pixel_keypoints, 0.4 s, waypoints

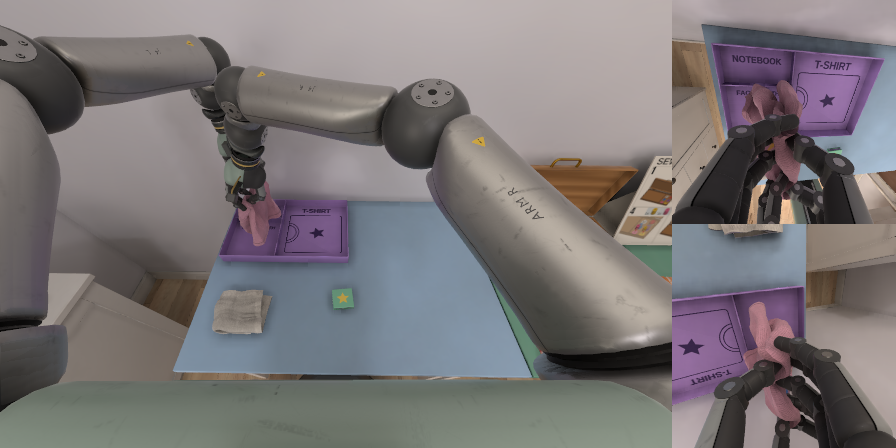R -247 -66 613, -33 50 80, -94 -22 -25, 3, tips 0 -9 145, 23 -2 146, 0 12 148, -23 -5 142. L -249 -139 669, 15 69 71, 99 -8 -13, 4, tips 0 9 145, 23 7 141, 0 -12 149, -23 -2 146. Base. Head 0 52. Camera 1451, 0 -62 -79

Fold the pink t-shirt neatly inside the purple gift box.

R422436557422478546416476549t500526485i500489494m500480492r500496498 L408391551427444546423444544t500474485i500502499m500522490r500512494 B500499500 E496500
